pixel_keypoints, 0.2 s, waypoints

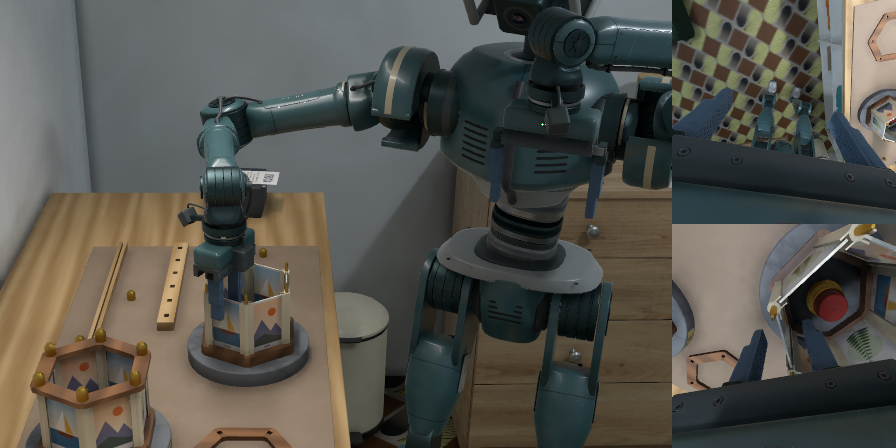R -178 132 1613, -2 91 42, 45 -37 82, 41. L 262 -31 1262, -2 91 42, -93 -18 33, 110. Base. Camera 934, 2 -91 -42

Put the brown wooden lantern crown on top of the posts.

R389512497380624497400599498 B500500500
